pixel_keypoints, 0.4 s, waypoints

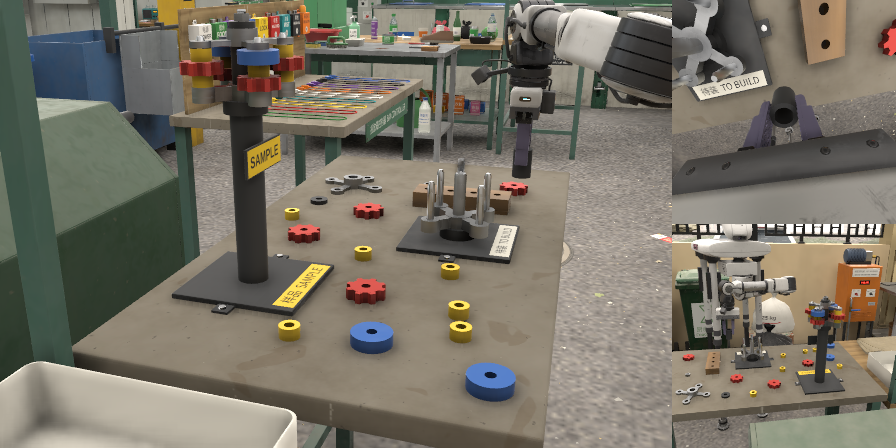R 322 -118 1219, 0 94 34, 32 -32 89, 29. Base. Camera 1265, 0 -94 -33

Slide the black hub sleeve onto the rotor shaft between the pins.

R633239421627357426631349421 B500500500
